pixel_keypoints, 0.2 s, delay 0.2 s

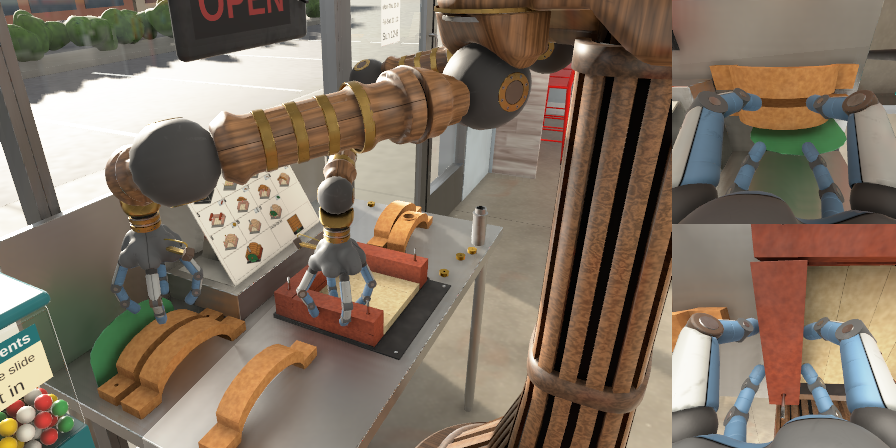R 6 196 1252, 2 92 40, 97 -12 22, 87, tips 0 -57 178, 47 2 179, 2 49 178, -53 -2 178. L -375 167 1139, 3 90 44, 25 42 -88, 92, tips 0 56 179, 56 0 179, 0 -56 179, -56 0 179. Base. Camera 787, -4 -90 -43

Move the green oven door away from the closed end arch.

R501555500479627499524617501t500502500i508499500m499506501r498501500 L316541500326634502328594498t500500500i501500500m500500500r500500500
